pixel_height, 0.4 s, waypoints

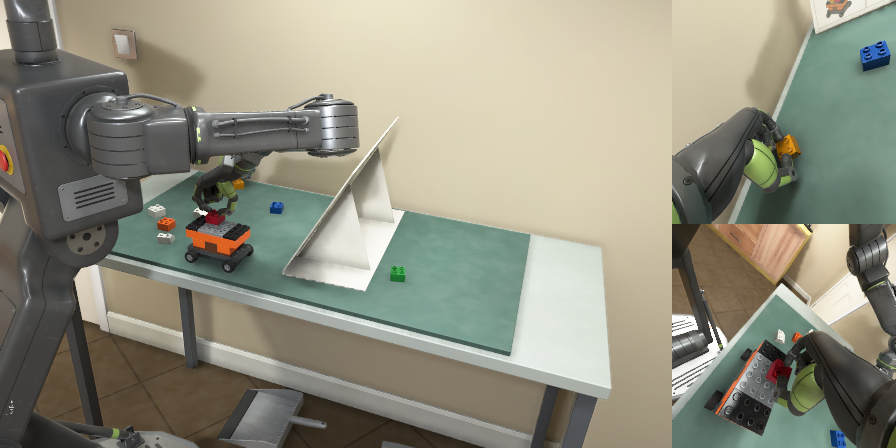R -250 581 1168, 0 100 0, -94 -1 34, 7, tips 18 32 106, 18 63 108, 7 45 63, -10 43 56, -22 42 51. L -267 666 1557, 0 100 0, -91 0 -42, 11, tips 18 -28 106, 17 -65 108, 6 -44 74, -10 -40 66, -21 -39 60. Base. Camera 693, 2 45 89, 100 -4 0

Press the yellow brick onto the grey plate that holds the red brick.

R216222094500500500493t500508497i501493497m500500500r500500500l500500500 L236182027500500500489t500491497i501509497m500500496r500500496l501500497 B500500500
